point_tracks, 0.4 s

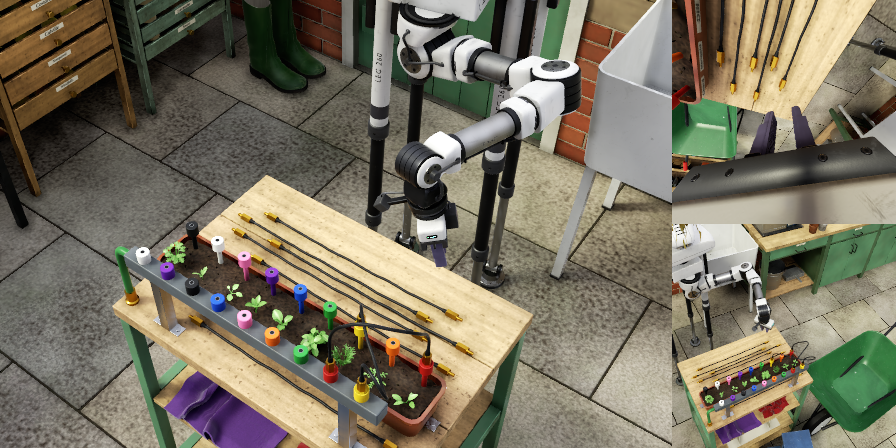R 193 56 1581, 24 69 68, 4 -71 70, 23. Base. Camera 2199, -1 -70 -72
0: (428.6, 207.7, 1.499)
1: (439.7, 261.7, 1.566)
2: (438.7, 244.8, 1.596)
base: (0.000, 0.000, 0.000)

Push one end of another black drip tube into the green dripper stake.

0: (428.5, 231.7, 1.580)
1: (445.3, 287.3, 1.626)
2: (453.8, 272.4, 1.652)
